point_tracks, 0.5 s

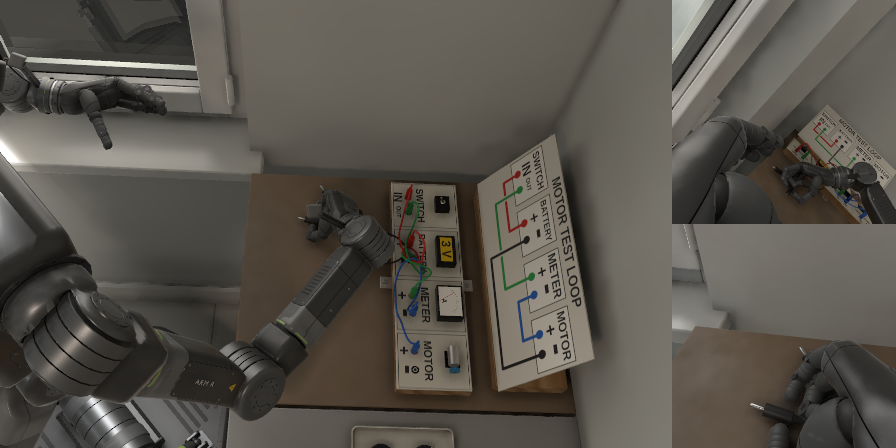R -46 -4 1397, -57 30 76, 22 -84 50, 12, tips 18 28 106, 17 66 108, 7 43 74, -10 40 66, -21 39 59. L -355 -177 1253, 71 68 -18, -69 64 -35, 96, tips 15 12 123, 21 -106 124, 4 -106 125, -13 -107 122, -28 -104 102. Base. Camera 1202, 6 -50 -86
0: (347.3, 200.7, 1.305)
1: (309.5, 227.7, 1.389)
2: (313.3, 214.0, 1.405)
3: (0.018, 0.028, 0.106)
4: (0.017, 0.066, 0.108)
5: (0.007, 0.043, 0.074)
6: (-0.010, 0.040, 0.066)
7: (-0.021, 0.039, 0.059)
10: (87.7, 78.0, 1.274)
11: (105.9, 141.7, 1.233)
12: (158.0, 102.9, 1.273)
13: (0.015, 0.012, 0.123)
14: (0.021, -0.106, 0.124)
15: (0.004, -0.106, 0.125)
16: (-0.013, -0.107, 0.122)
17: (-0.028, -0.104, 0.102)
base: (0.000, 0.000, 0.000)

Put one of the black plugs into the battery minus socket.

0: (347.1, 201.3, 1.308)
1: (309.3, 226.7, 1.392)
2: (312.2, 216.3, 1.405)
3: (0.018, 0.033, 0.107)
4: (0.019, 0.060, 0.108)
5: (0.007, 0.043, 0.073)
6: (-0.011, 0.040, 0.067)
7: (-0.021, 0.039, 0.061)
10: (87.9, 78.0, 1.274)
11: (106.1, 141.7, 1.233)
12: (158.2, 102.8, 1.273)
